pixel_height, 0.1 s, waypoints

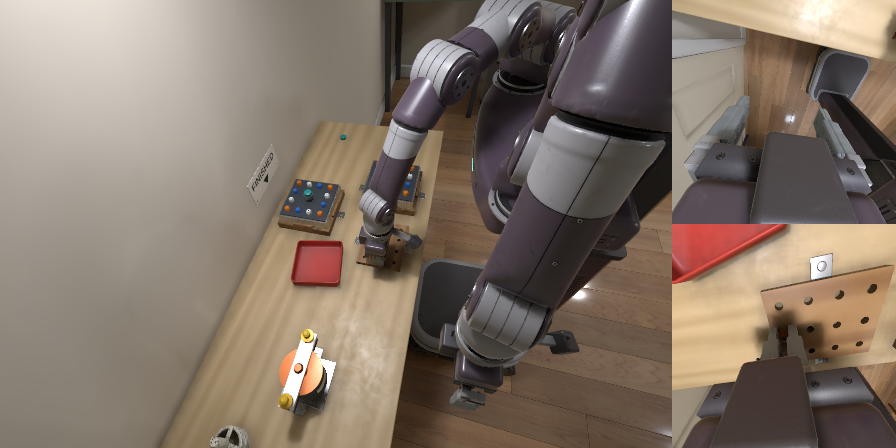R 21 775 445, 0 100 0, 28 0 96, 14. L 128 555 122, -1 100 -1, 28 1 96, 94. Base. Camera 800, -10 80 59, 99 12 0

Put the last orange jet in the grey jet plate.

R378255034500500501486 L463364245501500499500 B500500500
